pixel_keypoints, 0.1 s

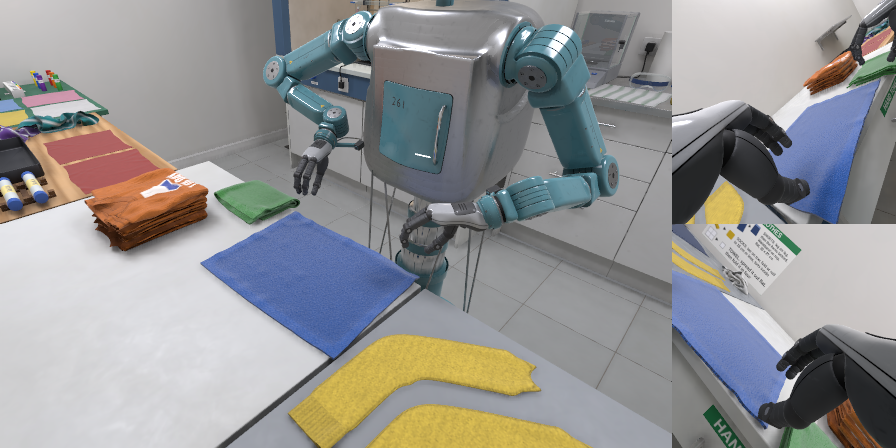R -70 -89 1007, -21 97 14, -41 4 -91, 45, tips 15 17 125, 21 77 125, 4 77 125. L 168 40 790, -49 67 56, 87 34 36, 45, tips 15 -17 125, 21 -77 126, 4 -77 125. Base. Camera 1364, 0 -84 -54

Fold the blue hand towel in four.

R482380500477448497467447504t500500500i500500500m500499500 L619466501593535501568520500t500501500i500500500m500500500 B502500500
